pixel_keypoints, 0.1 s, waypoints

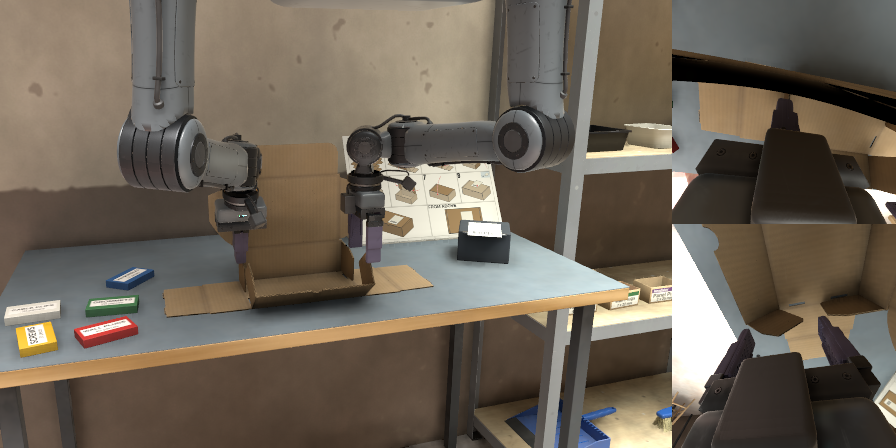R 56 49 1225, 0 96 26, -30 -25 92, 92. L -195 63 1246, -9 86 51, 95 -8 29, 0. Base. Camera 467, 0 -97 -26

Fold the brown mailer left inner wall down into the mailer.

R529448500538548500519524500 L403474503408550502398551502 B500500500
